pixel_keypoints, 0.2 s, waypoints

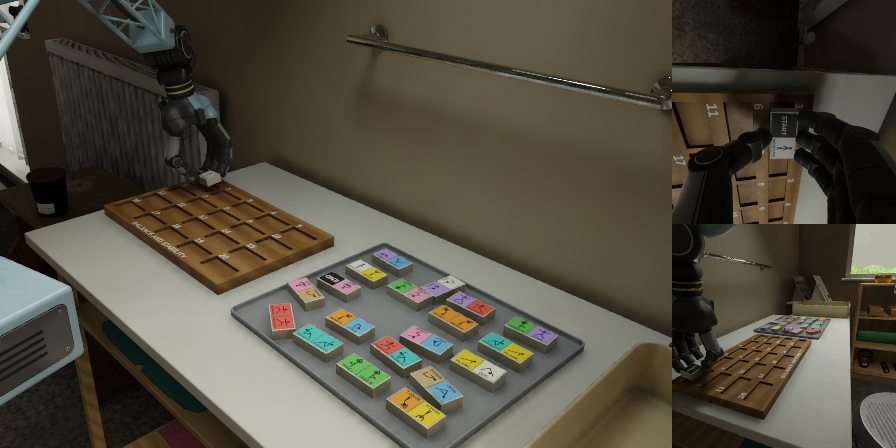R -297 -123 1476, 17 86 49, 72 -44 53, 31, tips 0 -28 175, 30 25 178, 0 26 178, -30 26 178. Camera 1365, 1 -90 -44

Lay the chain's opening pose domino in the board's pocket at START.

R353346502361425505375416500t500517494i500490497m500490497r500490497
